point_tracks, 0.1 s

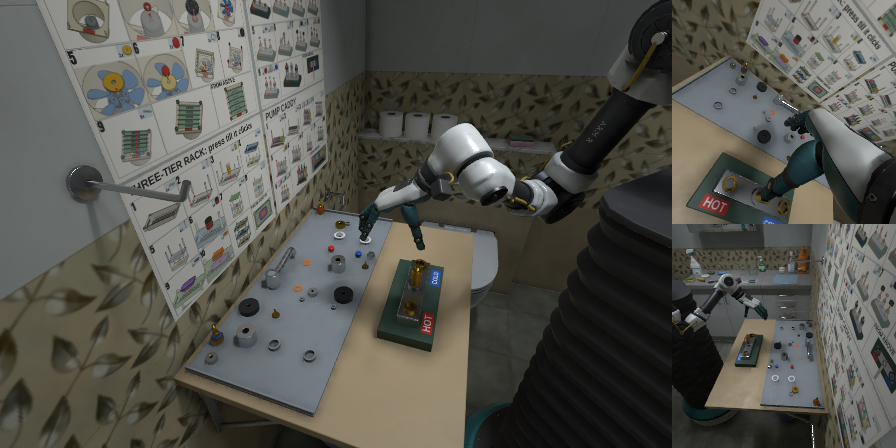R 114 31 694, 3 84 55, -93 -17 32, 96, tips 15 -12 123, 21 106 124, 4 106 125, -13 107 122, -28 104 102. Base. Camera 638, -3 -84 -55
0: (394.6, 185.6, 0.628)
1: (419.3, 243.8, 0.675)
2: (363.4, 233.1, 0.712)
3: (0.015, -0.012, 0.123)
4: (0.021, 0.106, 0.124)
5: (0.004, 0.106, 0.125)
6: (-0.013, 0.107, 0.122)
7: (-0.028, 0.104, 0.102)
base: (0.000, 0.000, 0.000)

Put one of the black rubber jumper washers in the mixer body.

0: (394.1, 184.4, 0.633)
1: (418.5, 242.7, 0.679)
2: (363.5, 231.2, 0.718)
